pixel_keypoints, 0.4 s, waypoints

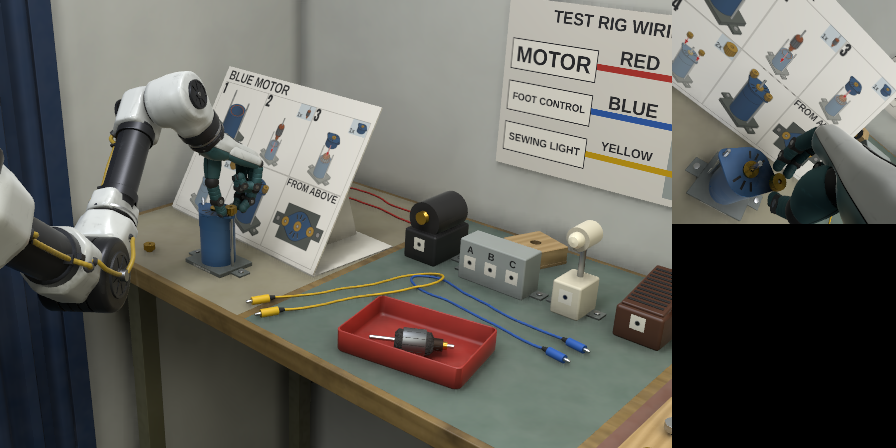R -171 -30 1396, -2 93 37, 70 -25 67, 22, tips 14 28 124, 24 65 126, 6 65 125, -10 40 64, -22 39 58. Base. Camera 1477, 2 -93 -38

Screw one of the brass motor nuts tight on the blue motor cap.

R393364500395474500396464500t501506500i500493499m500495500r500500502l500500502 B500500500
